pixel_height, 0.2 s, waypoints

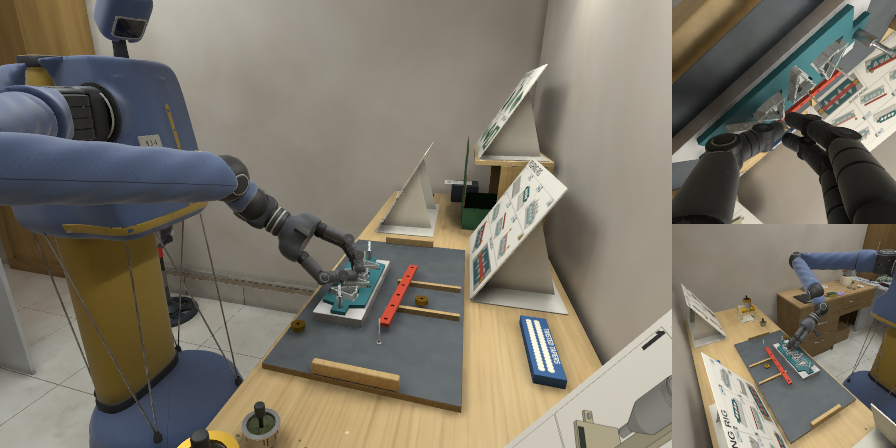R 30 350 750, 83 55 -12, 51 -63 58, 0, tips 0 -11 176, 15 10 178, -15 8 177. Base. Camera 428, 0 31 95, 100 2 0

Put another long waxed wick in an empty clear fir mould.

R351269079500500500511t500493500i500506500m500508500 B500500500
